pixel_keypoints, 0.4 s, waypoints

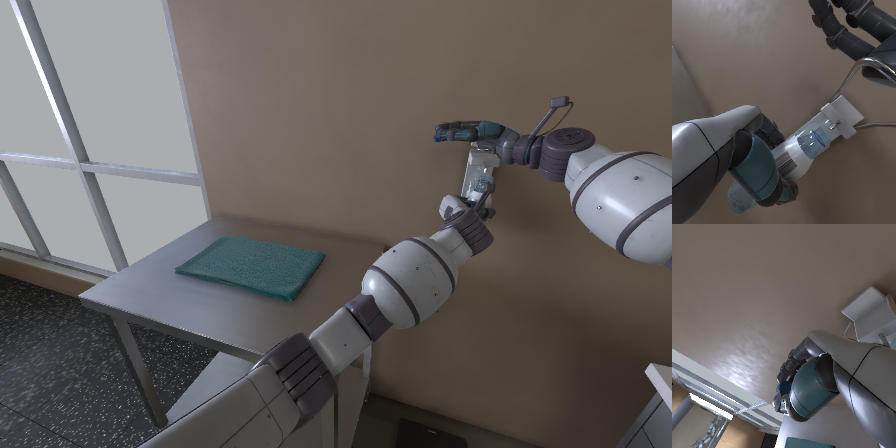R 264 -224 716, -98 -8 18, 20 -43 88, 21, tips 22 36 153, 30 76 154, 6 80 154. L 399 -46 825, 83 -3 56, 54 33 -78, 53, tips 21 -20 153, 30 -92 154, 6 -94 154. Camera 564, 0 -90 -44

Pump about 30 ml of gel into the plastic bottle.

R655383519605382528604379508t502525491i499487495m500489496 L613474501648479508630470494t502482497i500512498m499505499
